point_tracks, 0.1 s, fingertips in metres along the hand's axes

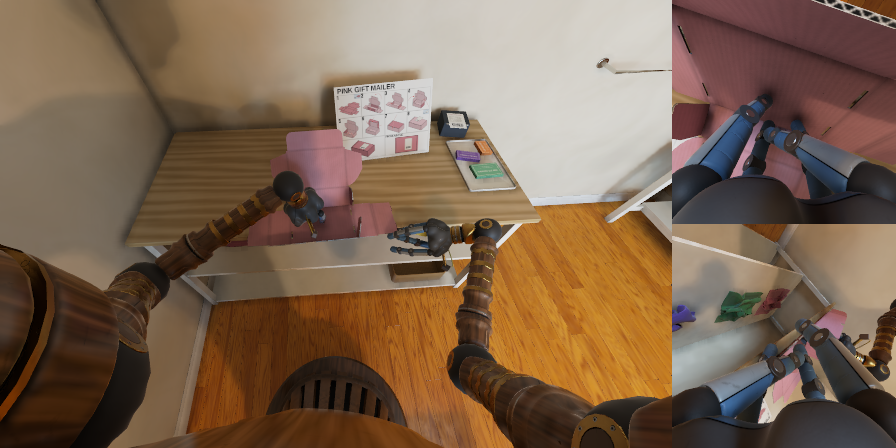R 228 65 955, -87 15 47, -46 -58 -67, 0, tips 0 29 160, 32 5 189, -1 37 191, -32 3 189. L -87 -24 968, 14 27 95, -38 90 -20, 0, tips 0 -28 160, 32 -5 190, -1 -37 190, -33 -3 189. Base. Head 8 55. Camera 1608, 0 -57 -82
0: (432.0, 236.6, 0.899)
1: (398.4, 242.1, 0.962)
2: (396.8, 239.2, 0.948)
3 thumb: (0.000, 0.029, 0.160)
4 index: (0.032, 0.005, 0.189)
5 middle: (-0.001, 0.037, 0.191)
6 ring: (-0.032, 0.003, 0.189)
10: (303.0, 205.6, 0.853)
11: (310.3, 218.8, 0.966)
12: (312.4, 214.0, 0.970)
13 thumb: (0.000, -0.028, 0.160)
14 index: (0.032, -0.005, 0.190)
15 middle: (-0.001, -0.037, 0.190)
16 ring: (-0.033, -0.003, 0.189)
base: (0.000, 0.000, 0.000)
head: (0.140, 0.959)

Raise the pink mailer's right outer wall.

0: (430.9, 231.8, 0.889)
1: (397.1, 239.1, 0.948)
2: (395.4, 236.3, 0.934)
3 thumb: (0.000, 0.030, 0.158)
5 middle: (-0.001, 0.033, 0.190)
6 ring: (-0.031, 0.003, 0.189)
10: (303.9, 207.3, 0.863)
11: (310.9, 220.7, 0.975)
12: (313.1, 215.9, 0.979)
13 thumb: (0.000, -0.030, 0.158)
14 index: (0.040, -0.001, 0.191)
15 middle: (-0.001, -0.034, 0.190)
16 ring: (-0.042, 0.003, 0.189)
head: (0.143, 0.959)
